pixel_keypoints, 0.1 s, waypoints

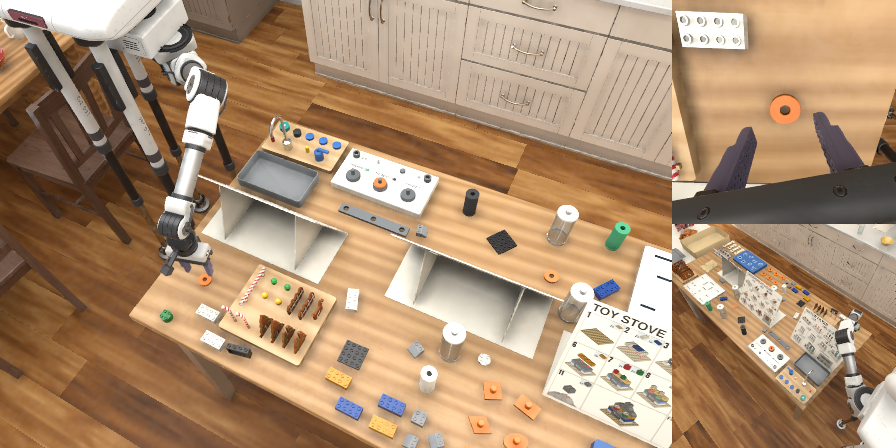R -392 129 1571, 7 56 82, -97 -14 18, 58. Base. Camera 2249, -8 -56 -82

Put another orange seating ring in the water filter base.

R354541519378576518353570517 B500500500
